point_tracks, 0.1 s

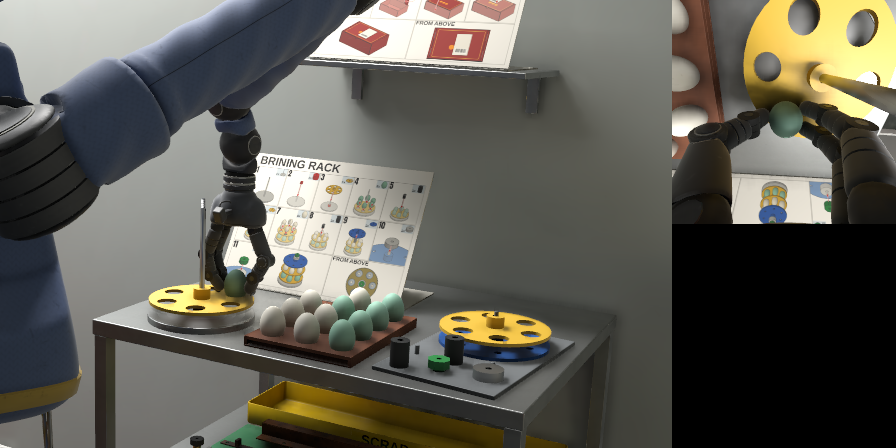R -188 109 1916, -5 98 20, -90 -13 42, 37, tips 0 -30 177, 15 29 178, -15 30 178. Base. Camera 1358, 4 -98 -20
0: (237.5, 218.3, 1.892)
1: (248.8, 282.6, 1.904)
2: (223.0, 278.0, 1.928)
3: (0.000, -0.030, 0.177)
4: (0.015, 0.029, 0.178)
5: (-0.015, 0.030, 0.178)
base: (0.000, 0.000, 0.000)

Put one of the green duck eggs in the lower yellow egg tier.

0: (237.1, 218.2, 1.893)
1: (245.1, 281.8, 1.909)
2: (225.8, 278.5, 1.925)
3: (0.000, -0.024, 0.175)
4: (0.015, 0.025, 0.177)
5: (-0.015, 0.025, 0.176)
